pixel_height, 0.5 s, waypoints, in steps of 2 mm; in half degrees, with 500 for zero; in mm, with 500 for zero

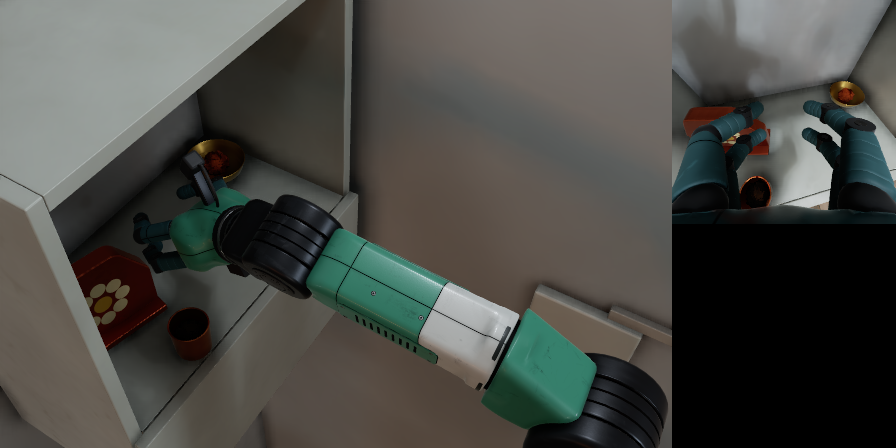R -192 630 582, -61 51 60, 70 0 71, 44, tips 18 -30 146, 18 30 146, -18 30 147, -18 -30 147. Camera 2221, 0 74 67, 100 0 0

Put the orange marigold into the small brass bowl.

R120264791504496504501t500500500i500501500m500499500r500500499
